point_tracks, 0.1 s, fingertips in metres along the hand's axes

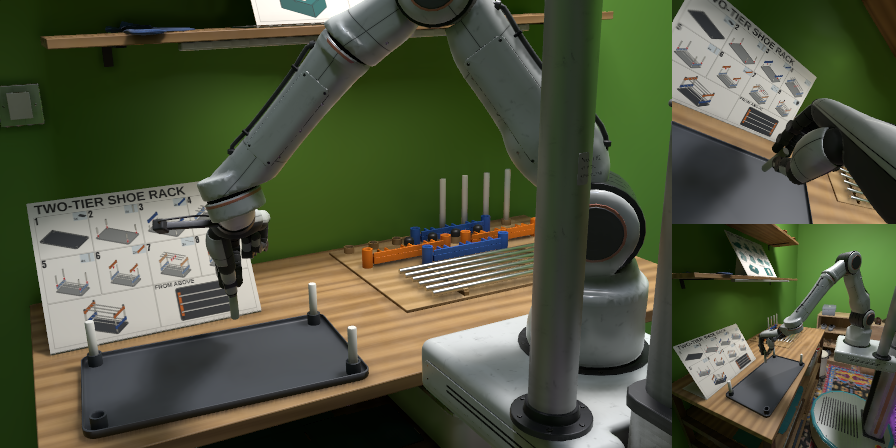R -193 105 1274, 2 85 53, -16 -52 84, 5, tips 21 50 176, 34 76 178, 9 78 178, -15 61 80, -32 59 72. Base. Camera 602, -4 -96 -29
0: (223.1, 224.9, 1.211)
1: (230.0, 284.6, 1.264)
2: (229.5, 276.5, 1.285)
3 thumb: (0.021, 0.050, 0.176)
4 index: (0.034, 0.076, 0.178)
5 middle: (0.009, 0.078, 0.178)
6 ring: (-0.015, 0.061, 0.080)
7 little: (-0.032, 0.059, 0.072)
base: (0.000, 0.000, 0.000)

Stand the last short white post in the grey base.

0: (199.6, 233.6, 1.169)
1: (207.5, 294.4, 1.223)
2: (207.0, 287.8, 1.240)
3 thumb: (0.022, 0.060, 0.173)
4 index: (0.033, 0.072, 0.177)
5 middle: (0.009, 0.073, 0.176)
6 ring: (-0.014, 0.061, 0.080)
7 little: (-0.031, 0.059, 0.072)
